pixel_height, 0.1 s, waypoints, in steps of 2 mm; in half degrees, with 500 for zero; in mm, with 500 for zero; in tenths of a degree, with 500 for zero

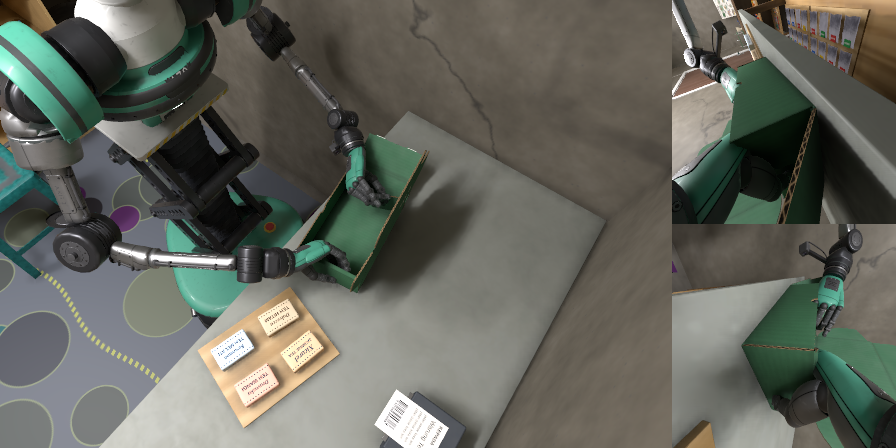R 7 925 368, 65 69 -33, 48 -4 87, 4, tips 18 36 123, 20 55 123, 4 56 123, -12 57 121, -31 59 109. L 123 904 557, 80 35 -48, 52 -1 86, 0, tips 15 -38 123, 21 -50 125, 5 -50 125, -12 -47 121, -28 -88 110. Base. Camera 1755, 1 88 48, 100 -1 0

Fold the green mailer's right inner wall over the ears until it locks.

R334275405485500494496t502531485i500491496m500496498r501496498l503500500 L381200424499501499500t498475488i498524486m500504498r501503499l500499500 B500500500
